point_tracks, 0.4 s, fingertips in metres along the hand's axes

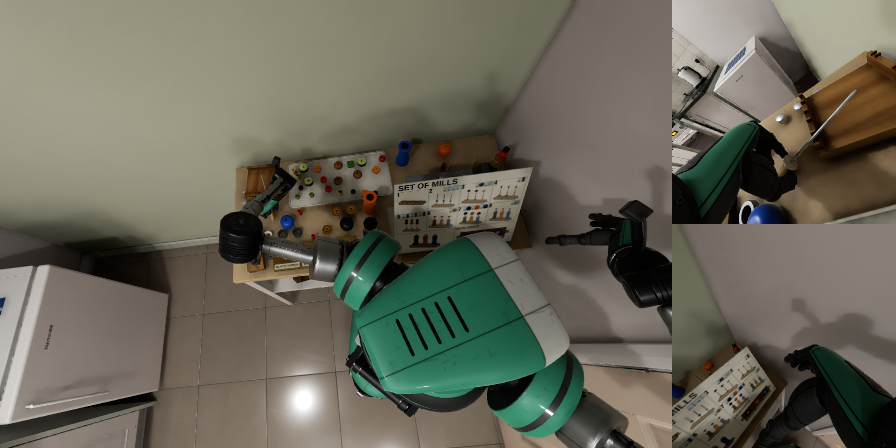R 488 12 628, -25 -10 96, 91 -37 19, 96, tips 15 -12 123, 21 106 124, 4 106 125, -13 107 122, -28 104 102. L -251 -55 1172, 10 39 92, 97 -25 0, 12, tips 15 -27 124, 15 -66 126, 7 -44 68, -10 -41 61, -22 -40 55. Base. Camera 1070, -9 -36 -93
0: (645.3, 237.3, 0.512)
1: (551.9, 239.7, 0.617)
2: (594.9, 218.4, 0.639)
3 thumb: (0.015, -0.012, 0.123)
4 index: (0.021, 0.106, 0.124)
5 middle: (0.004, 0.106, 0.125)
6 ring: (-0.013, 0.107, 0.122)
7 little: (-0.028, 0.104, 0.102)
10: (259.1, 193.8, 1.062)
11: (273.5, 207.7, 1.172)
12: (265.2, 209.8, 1.172)
13 thumb: (0.015, -0.027, 0.124)
14 index: (0.015, -0.066, 0.126)
15 middle: (0.007, -0.044, 0.068)
16 ring: (-0.010, -0.041, 0.061)
17 little: (-0.022, -0.040, 0.055)
base: (0.000, 0.000, 0.000)

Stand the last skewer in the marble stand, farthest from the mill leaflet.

0: (645.4, 237.3, 0.512)
1: (551.9, 239.7, 0.617)
2: (594.9, 218.4, 0.639)
10: (258.6, 187.3, 1.077)
11: (273.6, 207.5, 1.173)
12: (265.3, 209.5, 1.173)
13 thumb: (0.015, -0.028, 0.124)
15 middle: (0.007, -0.043, 0.074)
16 ring: (-0.010, -0.040, 0.065)
17 little: (-0.021, -0.039, 0.059)
